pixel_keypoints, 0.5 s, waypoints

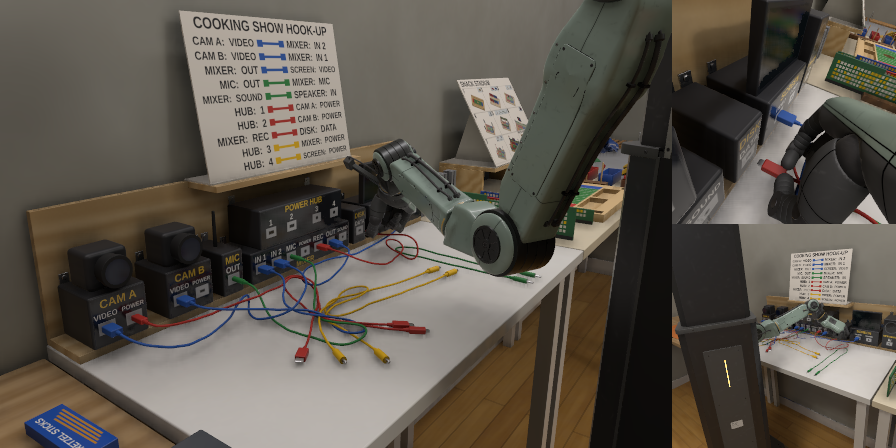R 94 28 1314, -32 84 44, 54 -23 81, 0, tips 22 44 128, 24 70 131, 8 54 76, -14 52 67. Base. Camera 426, -1 -96 -27

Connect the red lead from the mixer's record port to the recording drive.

R554451503533516505537513505t503522486i504478486m500500500r500500500 B500500500
